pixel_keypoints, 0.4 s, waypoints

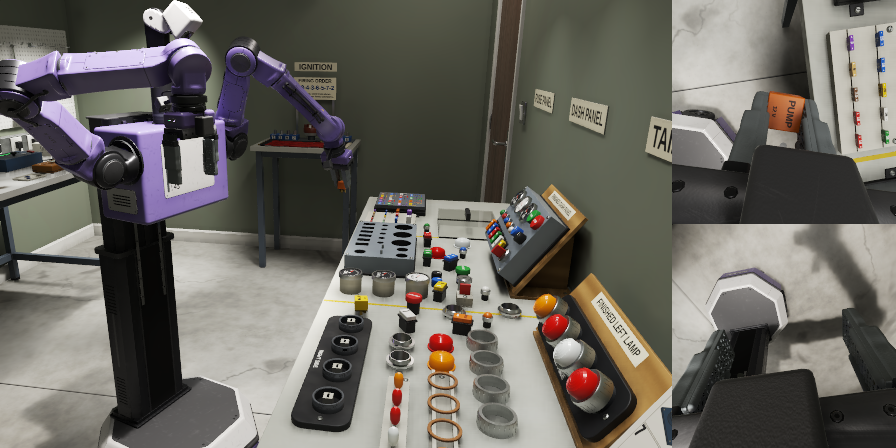R -284 -101 1073, -1 96 29, -47 25 -85, 94. L 22 -137 1797, 19 76 62, 88 14 -44, 27. Base. Camera 520, 1 -96 -29

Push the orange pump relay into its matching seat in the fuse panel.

R355333498378417498338433498 L500393499509439502503437496 B555502540
